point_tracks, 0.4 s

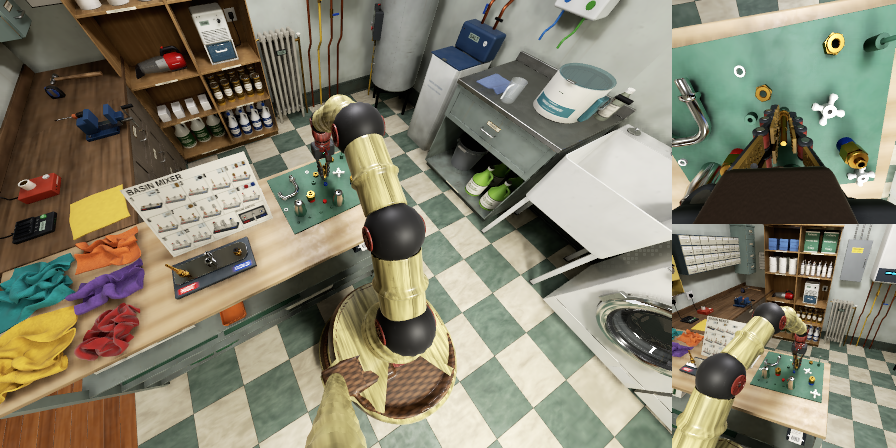R -56 -243 1075, 0 50 86, 93 -32 19, 13. Base. Camera 860, 0 -50 -87
0: (322.1, 153.1, 0.971)
1: (320.1, 173.4, 1.072)
2: (326.5, 171.4, 1.078)
base: (0.000, 0.000, 0.000)

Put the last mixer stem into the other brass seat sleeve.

0: (321.9, 150.4, 0.958)
1: (320.4, 171.1, 1.059)
2: (325.9, 169.4, 1.065)
